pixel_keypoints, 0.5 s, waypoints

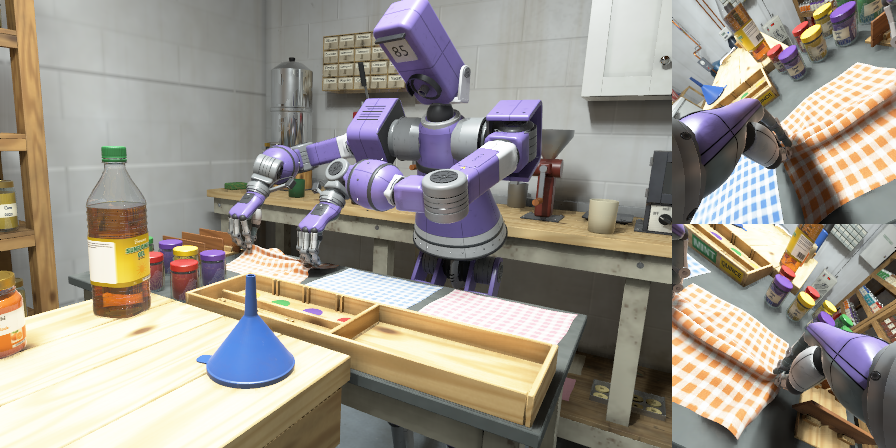R -235 54 1269, -2 98 19, -52 15 -84, 0, tips 15 37 124, 23 48 125, 5 47 126, -13 47 122. L -60 84 1157, -3 98 19, 58 -14 81, 0, tips 16 -43 122, 21 -57 125, 4 -54 124, -12 -54 121. Base. Camera 333, 3 -98 -18

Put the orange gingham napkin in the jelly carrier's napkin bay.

R411457498t502514495i497491496m500495497r500499500 L475468498478540500471544495t501491497i499508497m500502500r500502500 B500500500
